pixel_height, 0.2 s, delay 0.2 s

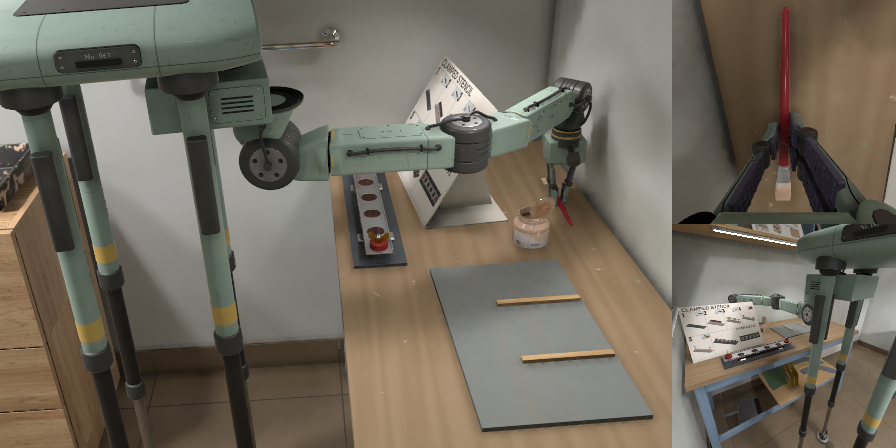R 487 792 1505, 0 100 0, -100 0 1, 12. Base. Camera 809, -2 49 87, 100 4 0

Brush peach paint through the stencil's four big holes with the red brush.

R557190032500500500488 B500500500
